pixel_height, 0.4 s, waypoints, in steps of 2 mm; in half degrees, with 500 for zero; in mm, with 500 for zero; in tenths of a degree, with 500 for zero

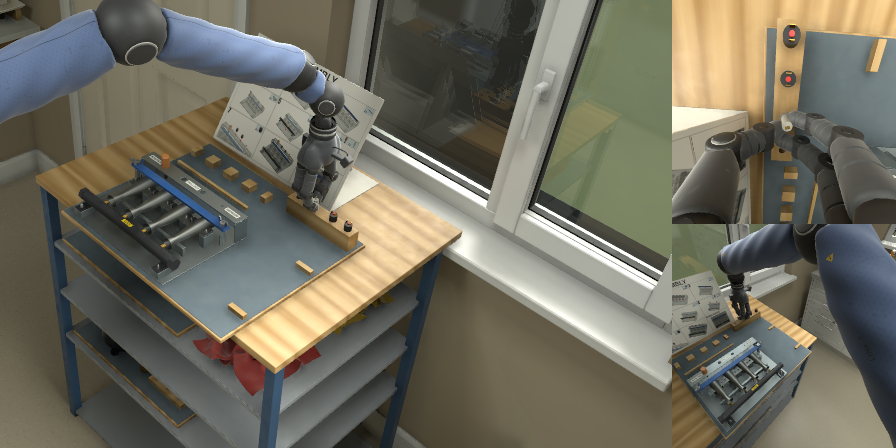R 82 1145 1525, 0 100 0, -66 0 -75, 0, tips 0 -10 175, 15 14 178, -15 -1 173. Base. Camera 2131, 7 62 78, 99 -12 0

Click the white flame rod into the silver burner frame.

R314193498t500533477i500465481m500482489 B500500500
